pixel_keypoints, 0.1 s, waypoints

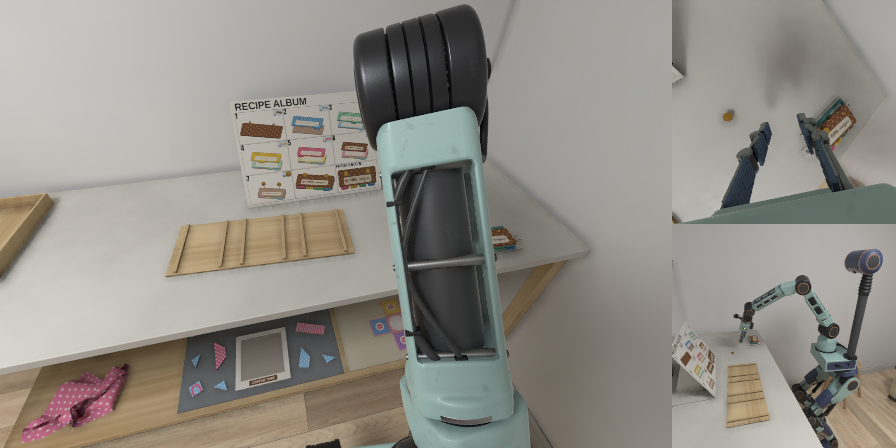R 253 -63 790, 43 48 76, 90 -15 -41, 48. Base. Camera 580, 0 -74 -68

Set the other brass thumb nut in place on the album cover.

R572424512576476495592447533 B500500500
